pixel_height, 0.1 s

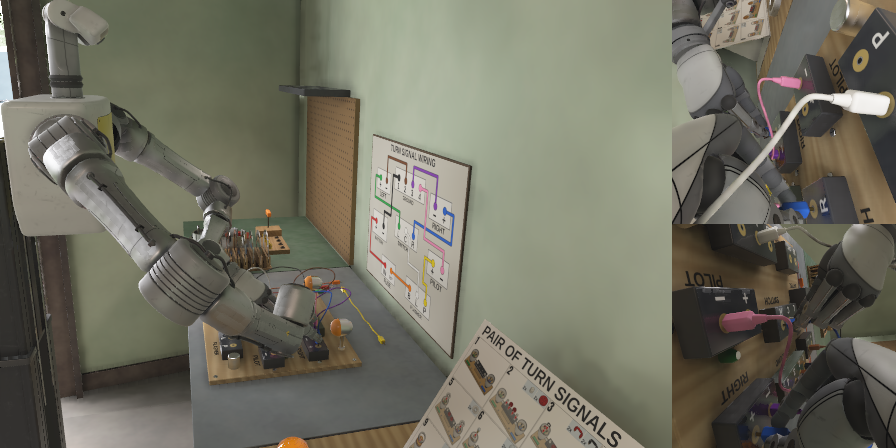R -32 613 1180, 54 74 40, -55 -5 83, 0, tips 17 38 134, 19 61 135, 7 48 70, -11 46 62. L -146 612 1280, 52 74 42, -66 4 75, 0, tips 17 -39 134, 18 -60 136, 7 -49 69, -11 -46 61. Base. Camera 680, 1 27 96, 100 -3 0

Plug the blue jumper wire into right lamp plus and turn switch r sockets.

R315338059500500500501t505526490i503474488m500500498r500500499 L272318061500500500500t504467484i507534482m500500500r500500499 B500500500
